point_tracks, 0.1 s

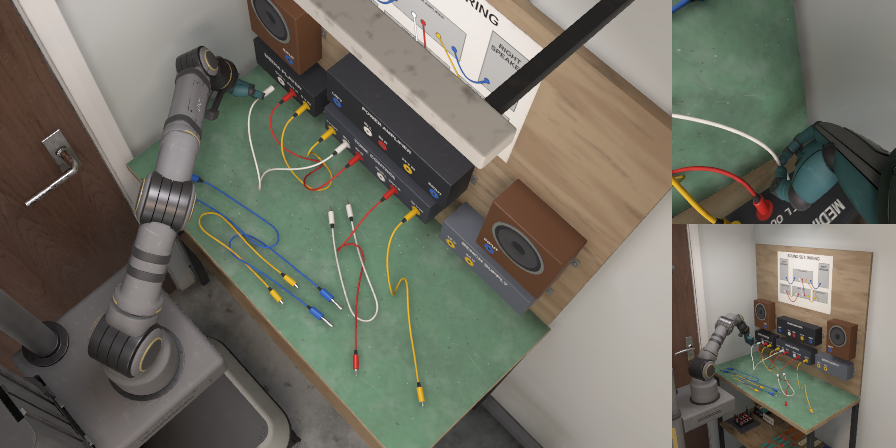R -154 -267 1710, 83 26 50, -42 -31 85, 0, tips 13 30 91, 16 45 93, 5 38 52. Base. Camera 1593, 0 -39 -92
0: (210.0, 75.8, 1.650)
1: (263.2, 96.8, 1.701)
2: (260.0, 95.0, 1.718)
3: (0.013, 0.030, 0.091)
4: (0.016, 0.045, 0.093)
5: (0.005, 0.038, 0.052)
base: (0.000, 0.000, 0.000)

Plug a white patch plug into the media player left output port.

0: (212.7, 74.3, 1.651)
1: (265.9, 94.6, 1.703)
2: (262.5, 92.9, 1.720)
3: (0.017, 0.048, 0.079)
4: (0.020, 0.027, 0.078)
